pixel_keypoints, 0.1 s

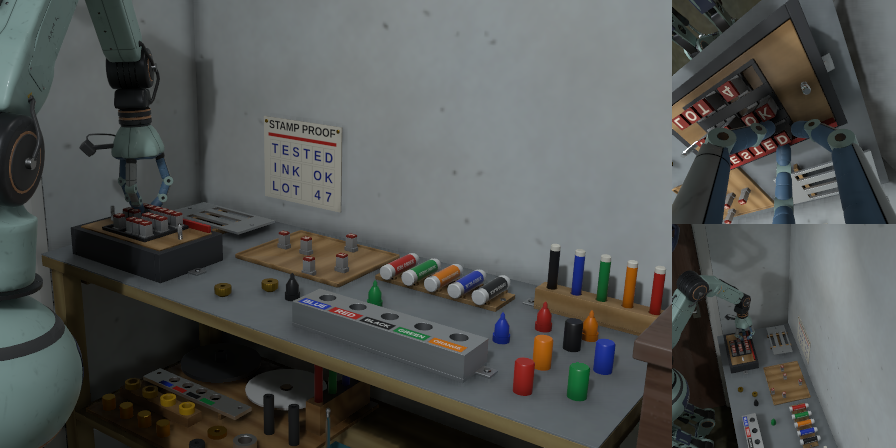R -362 -37 1572, 3 97 25, 13 -25 96, 25, tips 0 -20 146, 17 10 146, -18 10 147. Base. Camera 517, 1 -96 -29

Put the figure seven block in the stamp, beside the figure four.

R302370499303470497312461501t500500500i500500500m500500500 B500500500
